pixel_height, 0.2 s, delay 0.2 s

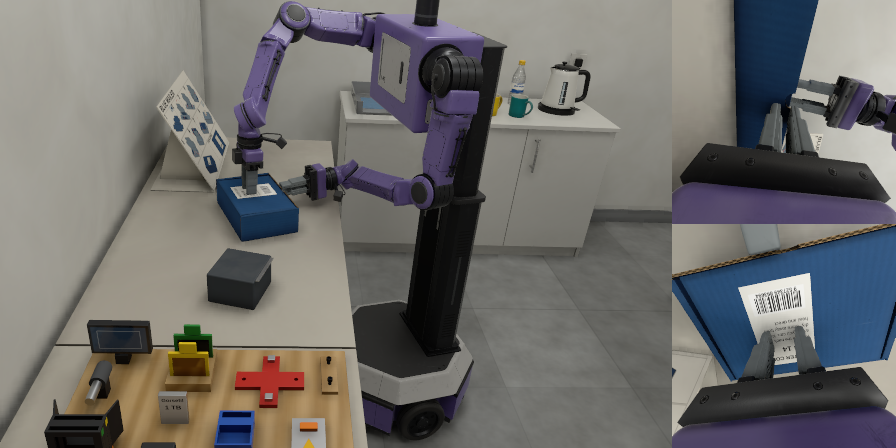R -205 707 1505, -2 100 -1, 41 0 -91, 30. L -108 726 1549, -91 9 -41, -8 -100 -3, 12. Base. Camera 793, 3 47 88, 100 -6 0

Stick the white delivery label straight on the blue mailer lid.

R265186079501500497500 L282188067500500500500 B500500500
